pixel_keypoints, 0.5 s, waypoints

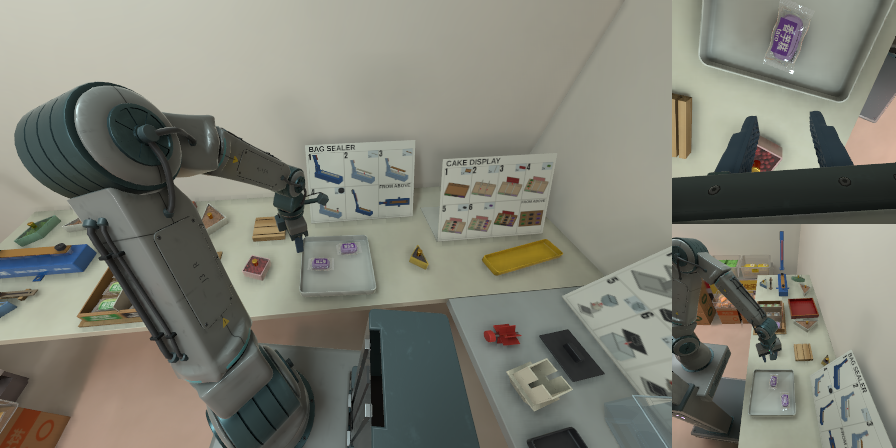R -116 53 741, 0 69 72, 40 66 -63, 46. Base. Head -86 46. Camera 723, 0 -70 -72

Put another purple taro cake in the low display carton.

R481498584484526574483550572 B500500500
